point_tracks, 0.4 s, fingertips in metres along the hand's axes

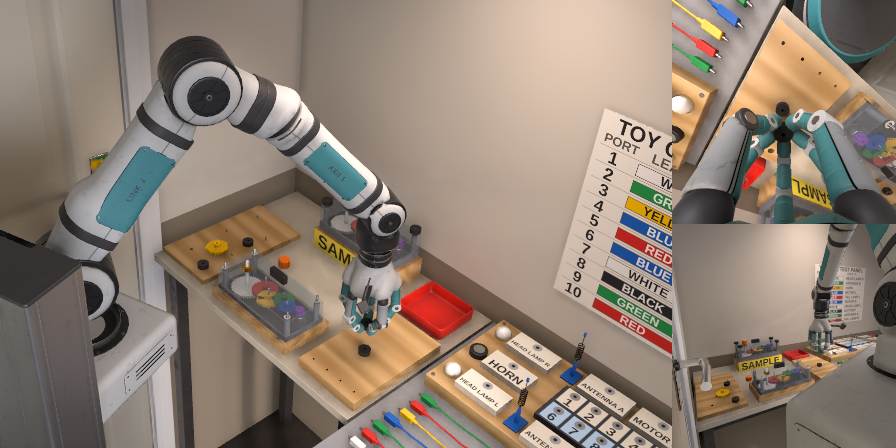R 57 182 1529, -7 81 58, -41 -55 73, 19, tips 0 -18 147, 16 -5 146, 10 14 146, -10 14 147, -17 -6 146. Base. Camera 1928, 7 -82 -58
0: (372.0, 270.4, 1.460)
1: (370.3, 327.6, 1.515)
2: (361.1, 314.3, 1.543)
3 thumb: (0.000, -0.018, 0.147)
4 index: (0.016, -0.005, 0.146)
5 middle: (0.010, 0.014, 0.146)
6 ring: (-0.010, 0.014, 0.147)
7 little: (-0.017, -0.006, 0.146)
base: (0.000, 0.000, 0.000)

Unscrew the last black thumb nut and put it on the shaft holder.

0: (389.5, 300.1, 1.457)
1: (380.7, 353.5, 1.516)
2: (384.6, 345.2, 1.535)
3 thumb: (0.000, -0.007, 0.140)
4 index: (0.002, -0.002, 0.138)
5 middle: (0.002, 0.002, 0.138)
6 ring: (-0.002, 0.000, 0.139)
7 little: (-0.006, 0.000, 0.140)
